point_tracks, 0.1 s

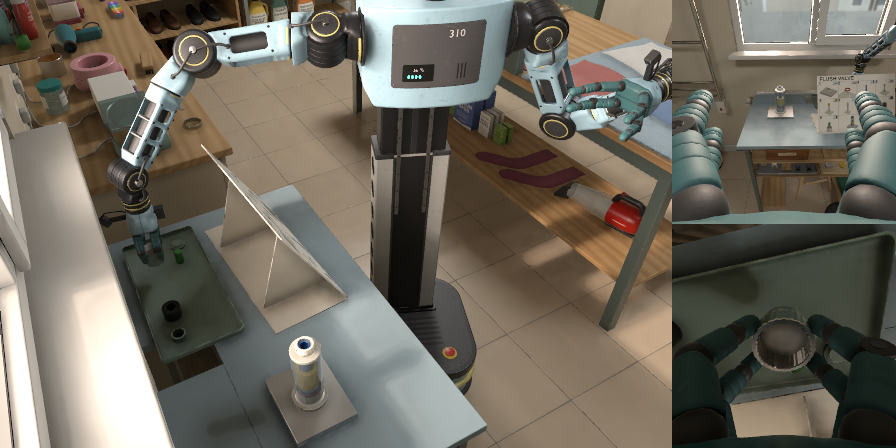R -449 63 1398, 3 76 65, -30 -61 73, 38, tips 19 -27 131, 19 27 131, -19 26 131, -19 -26 131. L 506 -213 1100, -88 38 -29, -46 -55 70, 112, tips 19 66 131, 19 -66 131, -19 -66 131, -19 66 131. Base. Camera 1015, -3 -76 -65
0: (138.5, 210.6, 1.320)
1: (151.6, 256.4, 1.377)
2: (150.0, 241.2, 1.419)
3: (0.019, -0.027, 0.131)
4: (0.019, 0.027, 0.131)
5: (-0.019, 0.026, 0.131)
6: (-0.019, -0.026, 0.131)
10: (644.1, 92.7, 1.135)
11: (573.0, 98.4, 1.146)
12: (626.9, 126.9, 1.054)
13: (0.019, 0.066, 0.131)
14: (0.019, -0.066, 0.131)
15: (-0.019, -0.066, 0.131)
16: (-0.019, 0.066, 0.131)
base: (0.000, 0.000, 0.000)

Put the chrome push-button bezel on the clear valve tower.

0: (150.0, 211.6, 1.264)
1: (165.6, 256.3, 1.328)
2: (158.6, 246.3, 1.355)
3: (0.019, -0.021, 0.130)
4: (0.019, 0.018, 0.129)
5: (-0.019, 0.018, 0.129)
6: (-0.019, -0.018, 0.129)
10: (644.1, 92.7, 1.135)
11: (573.1, 98.4, 1.146)
12: (627.0, 126.9, 1.054)
